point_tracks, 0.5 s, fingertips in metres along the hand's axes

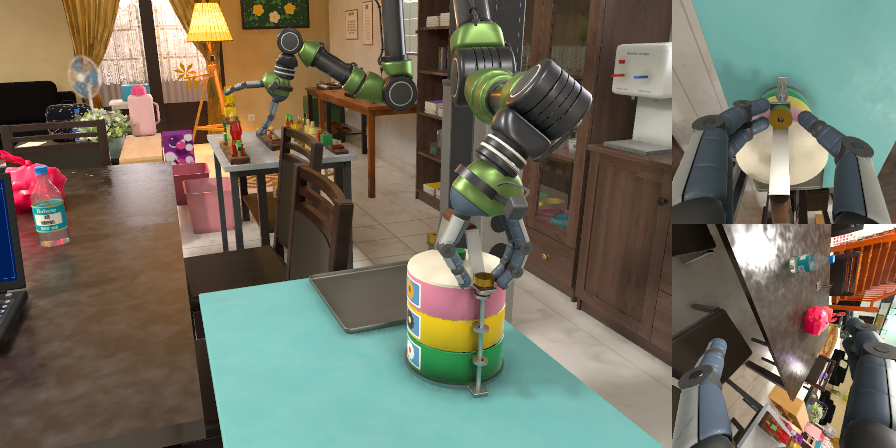R -262 -328 1666, -78 60 14, -62 -73 -29, 126, tips 0 -75 146, 12 74 147, -12 74 147. L 193 67 754, 3 95 31, -99 7 -11, 31, tips 0 24 145, 12 -24 147, -12 -23 147. Base. Camera 1288, -3 -95 -31
0: (276.8, 83.9, 1.649)
1: (261.4, 129.8, 1.687)
2: (228.2, 90.1, 1.645)
3 thumb: (0.000, -0.075, 0.146)
4 index: (0.012, 0.074, 0.147)
5 middle: (-0.012, 0.074, 0.147)
10: (486.2, 185.9, 0.716)
11: (462.9, 275.6, 0.751)
12: (499.9, 272.7, 0.757)
13 thumb: (0.000, 0.024, 0.145)
14 index: (0.012, -0.024, 0.147)
15 middle: (-0.012, -0.023, 0.147)
base: (0.000, 0.000, 0.000)

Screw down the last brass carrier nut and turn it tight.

0: (276.8, 83.9, 1.650)
1: (261.4, 129.8, 1.687)
2: (228.3, 90.1, 1.645)
10: (487.9, 186.2, 0.716)
11: (464.4, 276.0, 0.751)
12: (501.7, 272.8, 0.757)
14 index: (0.012, -0.024, 0.146)
